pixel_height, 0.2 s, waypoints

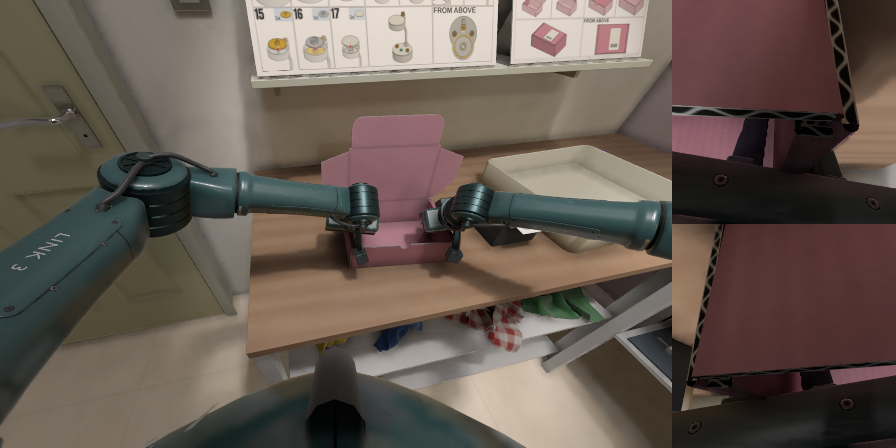R 254 443 468, 6 81 58, -99 11 -5, 21. L 26 444 460, -9 83 55, -99 -12 2, 24. Base. Head 0 43. Camera 471, 0 68 74, 100 0 0

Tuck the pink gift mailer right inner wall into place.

R431232006500502498504 L345234008503499501500 B500500500
